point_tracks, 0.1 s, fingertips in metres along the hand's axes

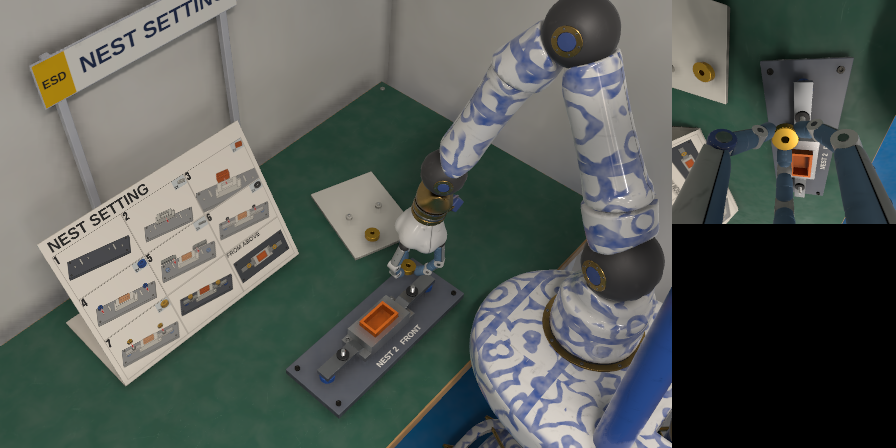R 130 76 1423, -16 63 76, 24 77 -59, 23, tips 0 -18 146, 18 10 146, -16 10 146. Base. Camera 1214, 0 -66 -75
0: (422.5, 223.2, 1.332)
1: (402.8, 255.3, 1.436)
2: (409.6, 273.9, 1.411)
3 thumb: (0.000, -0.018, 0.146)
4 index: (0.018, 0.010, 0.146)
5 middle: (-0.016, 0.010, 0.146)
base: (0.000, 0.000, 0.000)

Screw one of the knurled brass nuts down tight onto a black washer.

0: (418.3, 231.6, 1.332)
1: (408.3, 267.8, 1.431)
2: (413.1, 279.6, 1.414)
3 thumb: (0.000, -0.005, 0.139)
4 index: (-0.001, -0.001, 0.135)
5 middle: (0.002, -0.001, 0.136)
